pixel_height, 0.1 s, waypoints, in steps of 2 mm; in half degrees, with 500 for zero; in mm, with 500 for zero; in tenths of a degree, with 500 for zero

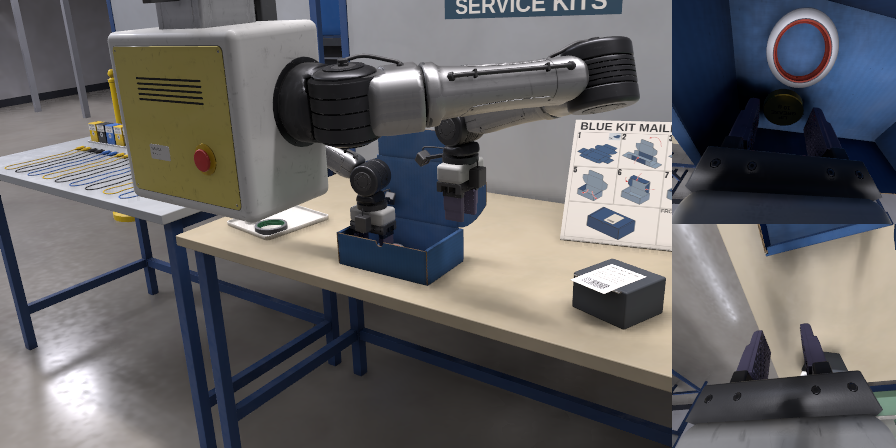R 219 437 1264, 0 100 0, 64 0 77, 39. L 49 582 1455, 0 100 0, 77 0 -63, 56. Base. Camera 1416, -2 33 94, 100 7 0

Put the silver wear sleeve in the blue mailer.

R460210489500500500500 L372229440500501500500 B500500500
